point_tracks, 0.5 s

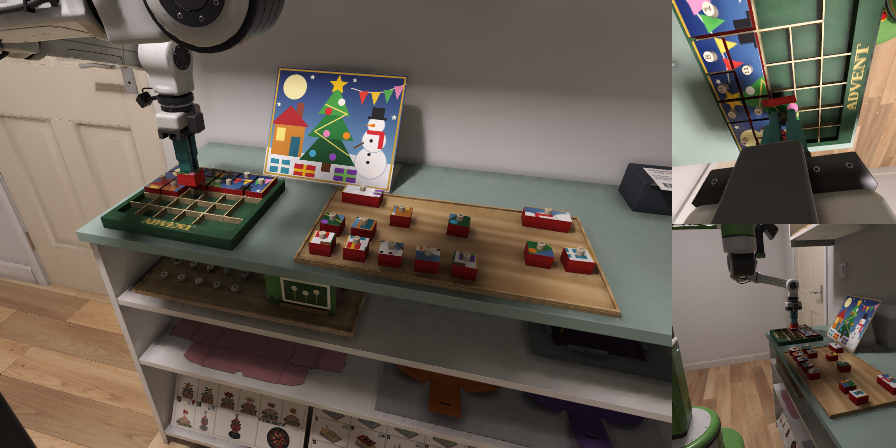R -322 -130 910, 0 85 52, -22 51 -83, 12. Base. Camera 467, 0 -85 -52
0: (177.2, 108.9, 0.847)
1: (191.5, 160.8, 0.923)
2: (184.1, 166.4, 0.896)
base: (0.000, 0.000, 0.000)

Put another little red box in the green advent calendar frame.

0: (175.9, 109.9, 0.849)
1: (189.2, 162.7, 0.920)
2: (184.0, 166.2, 0.903)
